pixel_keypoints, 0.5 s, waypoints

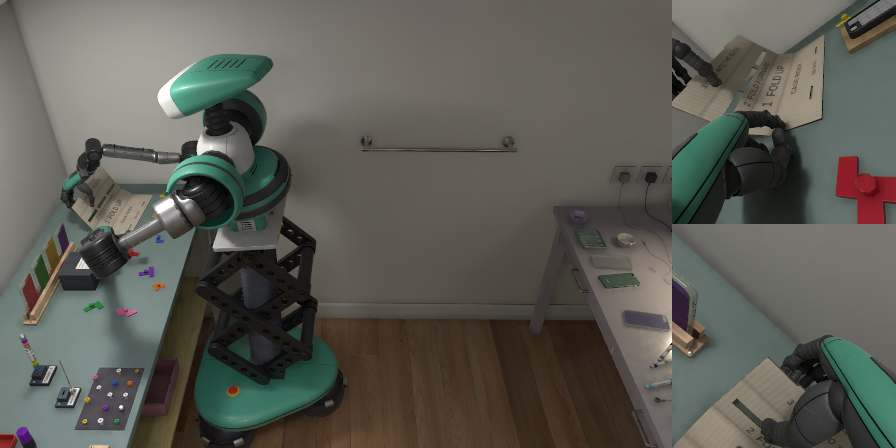R -869 -65 2073, 10 78 62, -99 14 -2, 50, tips 15 15 124, 21 79 125, 4 80 125, -12 82 122, -28 90 109. L -765 86 2054, -8 61 79, 31 77 -56, 0, tips 33 -78 94, 29 -110 121, 5 -40 64, -10 -37 59, -22 -37 54. Base. Camera 1322, 0 -79 -61

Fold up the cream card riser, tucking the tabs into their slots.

R234427501255469500239472501t500505500i500490500m500490500r499490500l500500500 L267508504275545502275539502t500500501i497514504m500500500r500500500l500501501 B500500500
